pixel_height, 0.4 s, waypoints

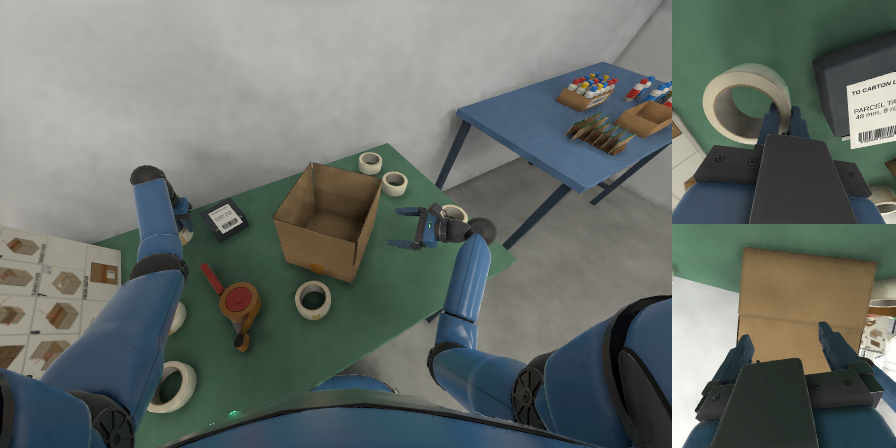R 185 609 456, -80 45 41, -30 29 -91, 94. L -509 687 508, -3 100 1, 98 2 19, 17. Base. Camera 768, 0 79 61, 100 0 0

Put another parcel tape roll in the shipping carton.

R396226158500500500500 L186226084500500501483 B528424565
